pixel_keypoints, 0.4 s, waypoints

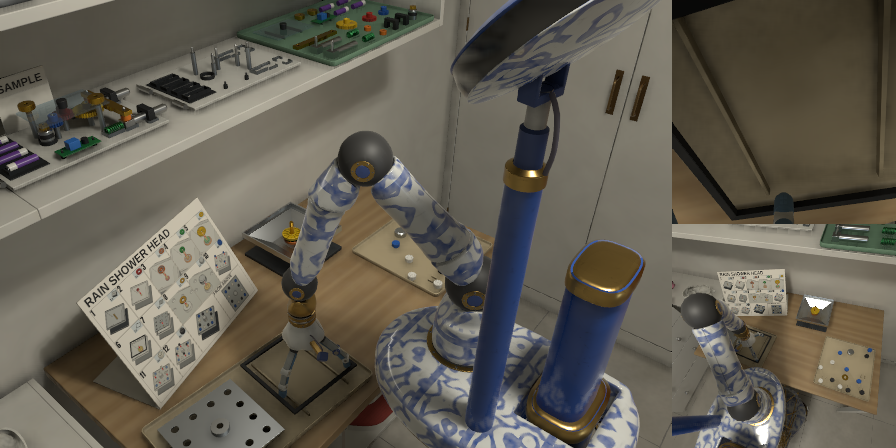R -69 324 1407, 2 81 58, -100 1 1, 142, tips 0 -94 139, 81 46 139, -81 46 139. Base. Camera 1118, -2 -81 -59

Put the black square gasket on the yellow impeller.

R464597516501654516432655515t500490493i512508491m489507492 B500500500
